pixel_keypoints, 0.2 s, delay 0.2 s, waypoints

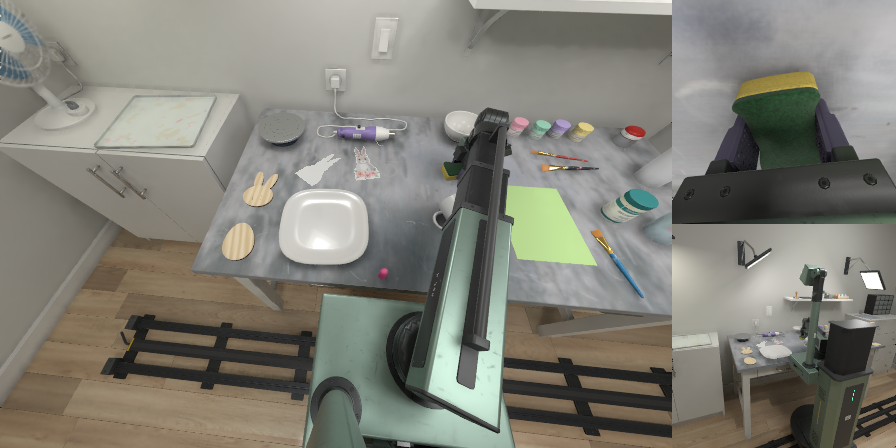R 437 -191 794, 0 52 85, 6 85 -52, 53. Base. Head 6 59. Camera 599, 0 -52 -85

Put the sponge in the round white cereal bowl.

R638377496617410493623429499 B500500500
